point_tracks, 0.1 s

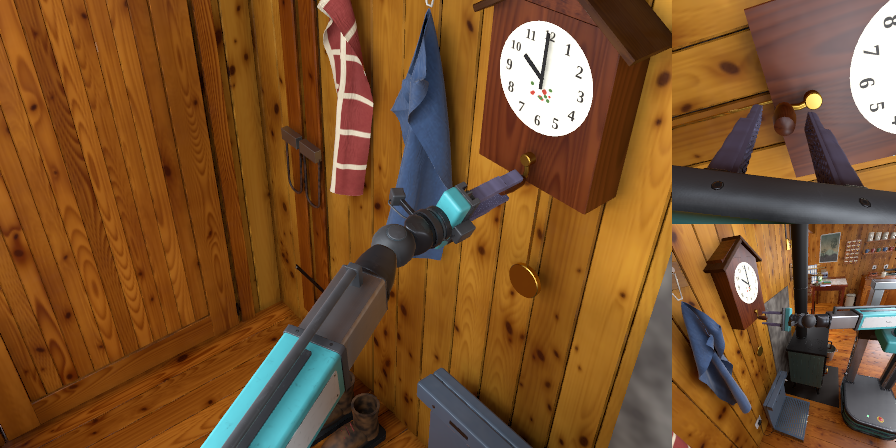R 312 -66 1325, 81 -38 45, 21 -53 -82, 51. Camera 2034, -3 -79 -61
0: (457.7, 211.3, 1.271)
1: (498.1, 197.5, 1.354)
2: (513.9, 175.2, 1.295)

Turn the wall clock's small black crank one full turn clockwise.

0: (463.5, 208.2, 1.278)
1: (503.3, 194.6, 1.361)
2: (519.3, 172.2, 1.302)
